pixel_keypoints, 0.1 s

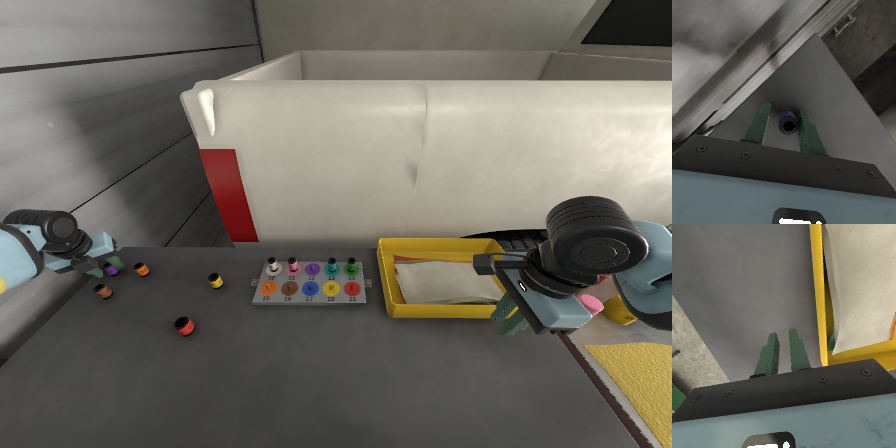R 295 173 395, 0 77 64, 0 -64 77, 15. L -629 124 621, -17 57 80, 82 -37 44, 37. Base. Head 0 40. Camera 514, 0 -77 -64

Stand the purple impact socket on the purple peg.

R705582499 L243533502 B500500500 E500500
